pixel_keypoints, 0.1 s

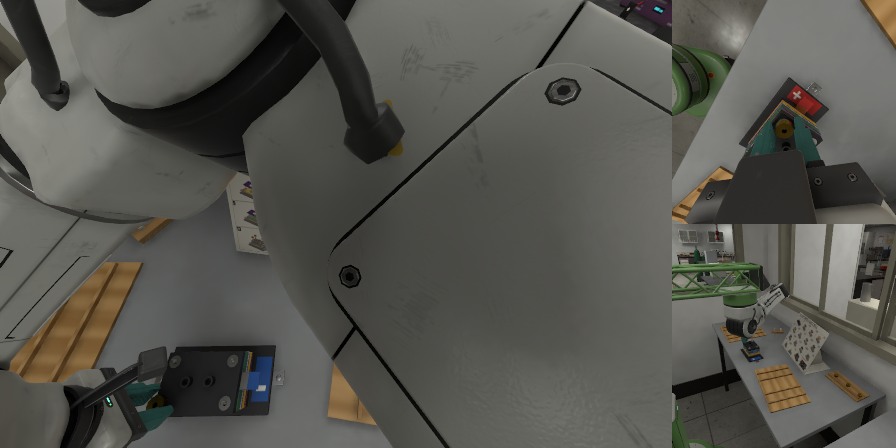R -269 267 335, 0 52 85, -75 -56 34, 30. Base. Camera 528, 0 -52 -85

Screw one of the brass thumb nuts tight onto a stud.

R236798499326795495308745504 B500500500
